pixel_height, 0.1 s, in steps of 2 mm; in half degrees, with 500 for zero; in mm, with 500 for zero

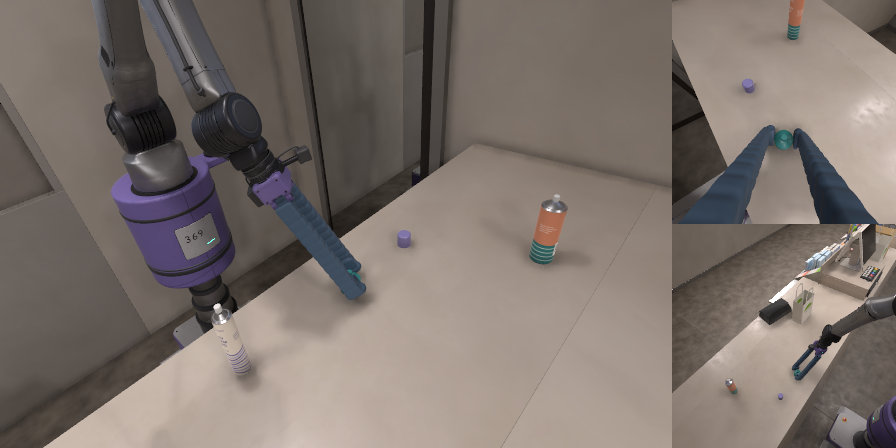R -30 583 624, 42 90 3, 9 -1 -100, 46. Camera 1552, -6 57 82, 99 11 0

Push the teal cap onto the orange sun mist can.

R350272489500500500491
